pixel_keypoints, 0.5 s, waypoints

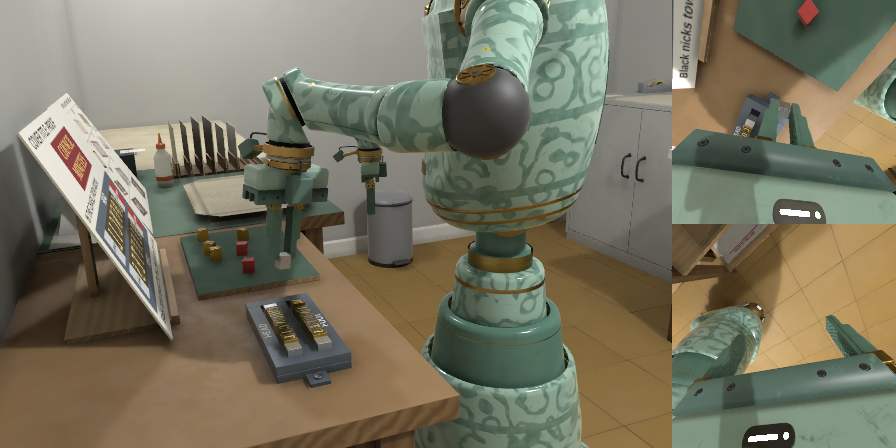R 95 -54 1649, 5 96 28, 4 -29 96, 110. L -77 37 863, -9 97 25, 83 -6 56, 16. Base. Camera 1181, -5 -95 -29

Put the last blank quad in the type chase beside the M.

R532404500 L466438436463569429449570444 B500500500
